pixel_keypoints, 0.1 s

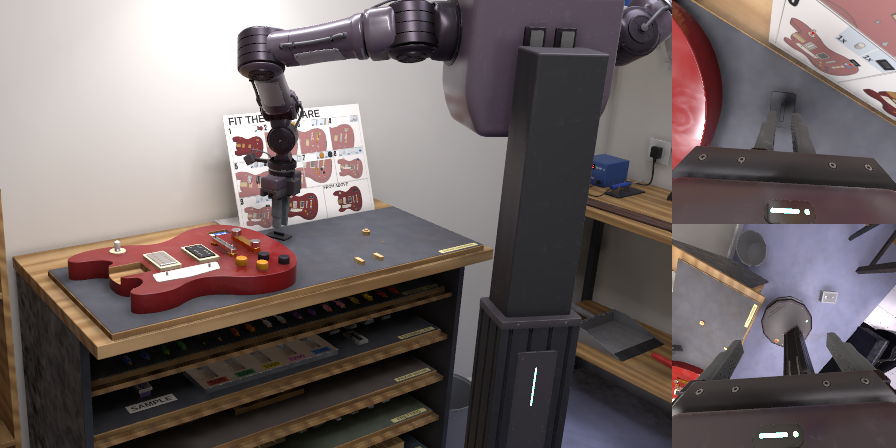R 494 -338 1908, -6 95 32, 94 16 -29, 110. L -135 -6 2024, -5 94 32, 49 -26 83, 19. Base. Camera 714, 5 -94 -32

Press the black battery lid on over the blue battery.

R721198500 L445426500 B500500500
